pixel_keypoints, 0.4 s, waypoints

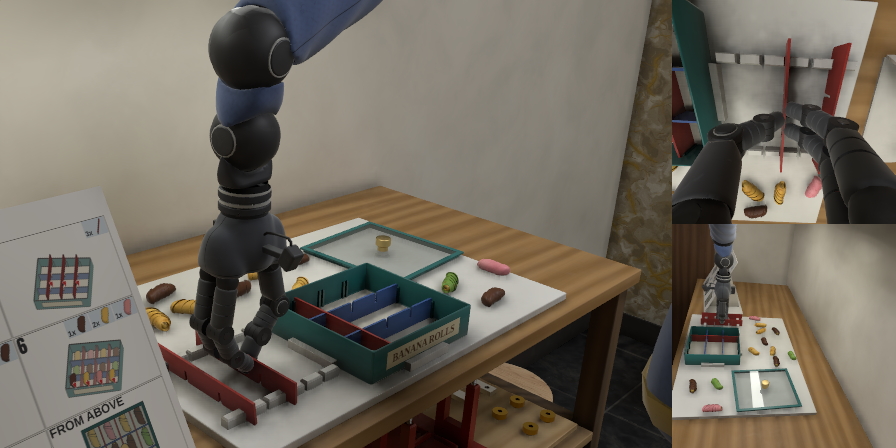R -112 150 992, -5 94 34, -69 22 -69, 0, tips 0 -10 176, 15 9 178, -15 10 177. Base. Camera 533, 5 -94 -34

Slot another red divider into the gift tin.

R427468494431607493418613494t500520490i500484493m500485493 B500500500
